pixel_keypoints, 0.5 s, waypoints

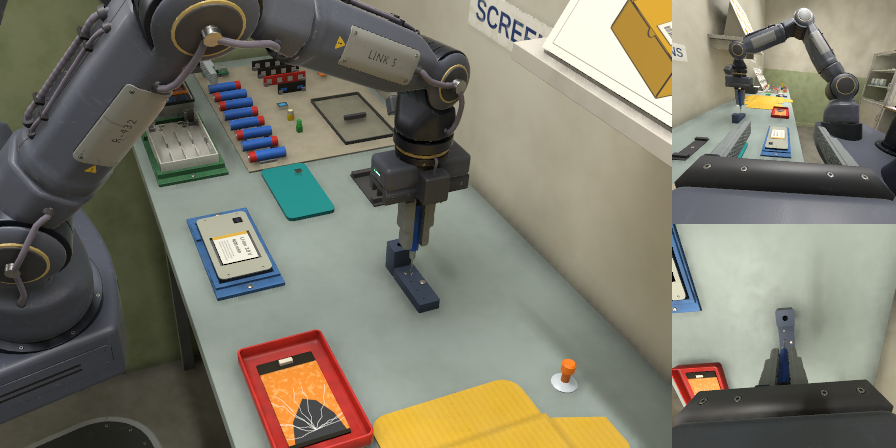R 99 16 938, -1 82 58, 93 -20 31, 12. L -242 -219 1134, 37 54 -76, -93 20 -31, 94. Base. Camera 640, 1 -82 -58

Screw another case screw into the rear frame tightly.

R507349545500475540509465543 L328244500 B500500500
